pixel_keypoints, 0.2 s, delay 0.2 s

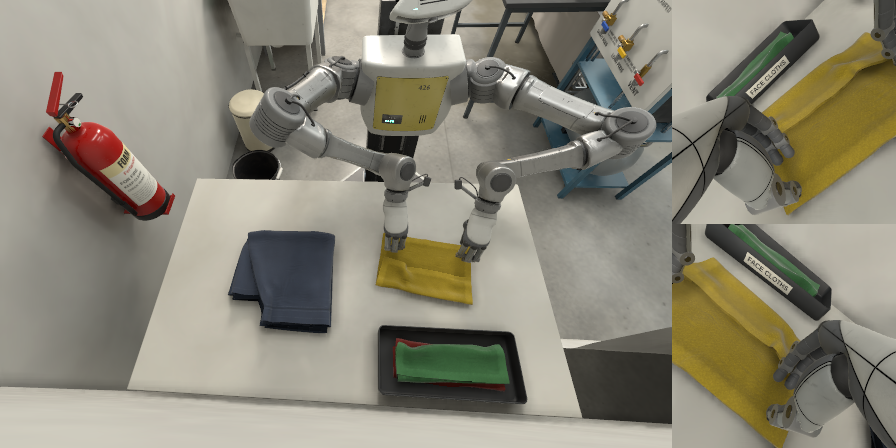R 186 48 971, 4 50 86, -7 86 -50, 27, tips 15 29 134, 25 73 136, 6 72 135, -11 73 131. L 381 72 947, 4 50 86, 28 -83 48, 28, tips 15 -29 134, 25 -72 135, 6 -73 135, -12 -73 131. Base. Camera 919, -4 -49 -87

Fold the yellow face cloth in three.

R563493521558514516558530521t500500500i500500500m500501500r500500500 L636508518624525518622549514t500501500i500500500m500499500 B500500500
